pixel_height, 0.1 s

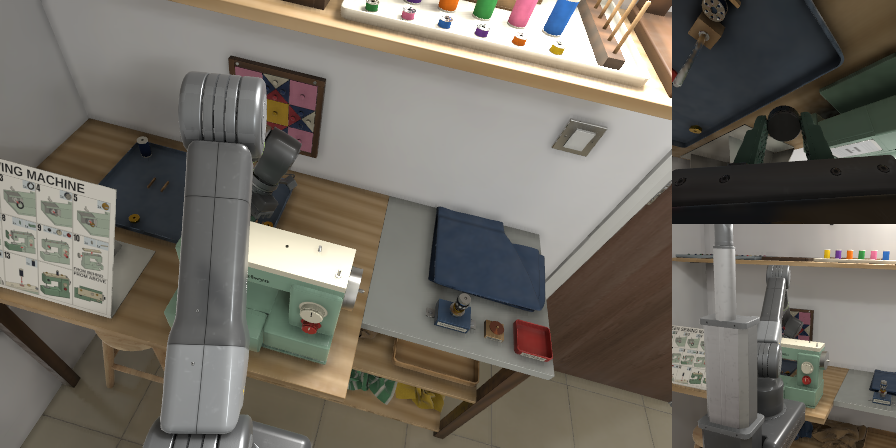R -146 793 628, -45 85 -29, 63 7 -77, 35. Base. Camera 892, 9 77 63, 99 -12 0

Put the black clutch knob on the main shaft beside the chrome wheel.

R235224100500500500495 B499446501
